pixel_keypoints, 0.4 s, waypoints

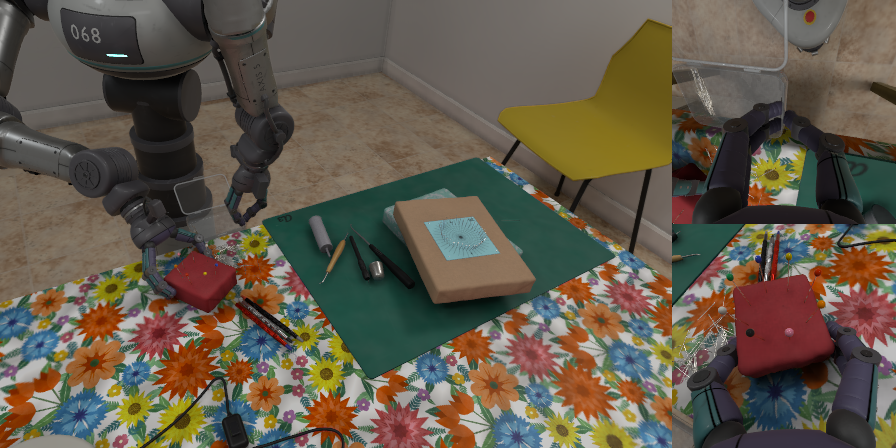R -191 66 608, 62 78 4, -57 49 -66, 59, tips 0 -36 96, 8 35 98, -8 34 97. L -144 -11 729, -29 74 61, 84 -11 53, 0, tips 0 4 96, 8 -4 96, -8 -4 97. Camera 471, 7 -76 -64

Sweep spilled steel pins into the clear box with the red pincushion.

R295467500372555492334596509t500505500i500500500m500492500 L422395497414490496402492496t500485491i500514492m500513492
